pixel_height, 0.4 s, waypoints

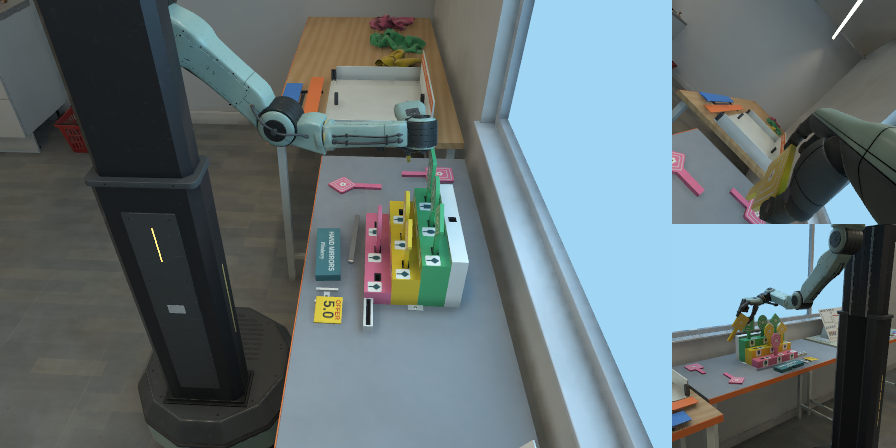R 190 691 1266, 12 83 54, -10 -54 84, 56, tips 19 4 149, 20 104 150, 8 54 76, -13 51 68. Base. Camera 994, 0 63 78, 100 1 0

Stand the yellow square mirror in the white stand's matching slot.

R405150285452506521485t501513500i501487500m500499501r500500500 B500500500
